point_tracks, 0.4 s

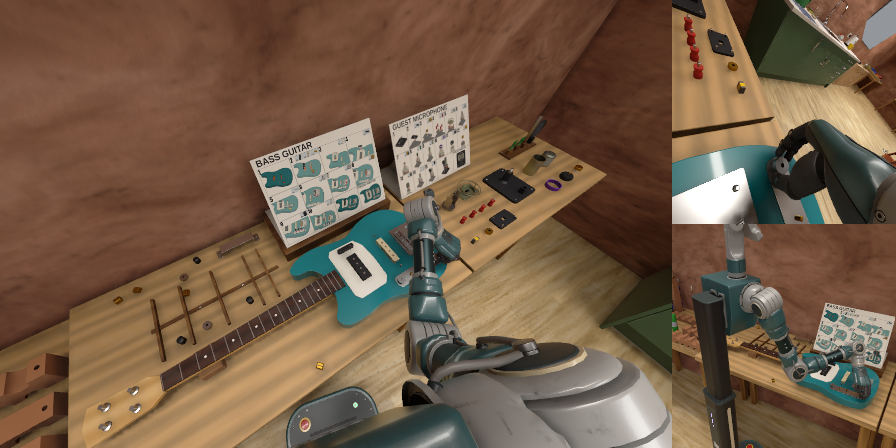R 323 100 793, -1 60 80, 95 25 -18, 21, tips 14 28 125, 24 64 125, 6 64 124, -10 43 56, -22 42 51. Base. Head -17 53. Camera 769, 0 -60 -80
0: (451.1, 232.9, 0.697)
1: (430.2, 252.6, 0.797)
2: (443.5, 256.1, 0.789)
3: (0.014, 0.028, 0.125)
4: (0.024, 0.064, 0.125)
5: (0.006, 0.064, 0.124)
6: (-0.010, 0.043, 0.056)
7: (-0.022, 0.042, 0.051)
base: (0.000, 0.000, 0.000)
head: (-0.301, 0.921)

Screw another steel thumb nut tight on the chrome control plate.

0: (450.7, 233.3, 0.696)
1: (431.9, 258.2, 0.785)
2: (441.1, 251.7, 0.799)
3: (0.014, 0.028, 0.124)
4: (0.024, 0.065, 0.125)
6: (-0.010, 0.044, 0.056)
head: (-0.303, 0.921)
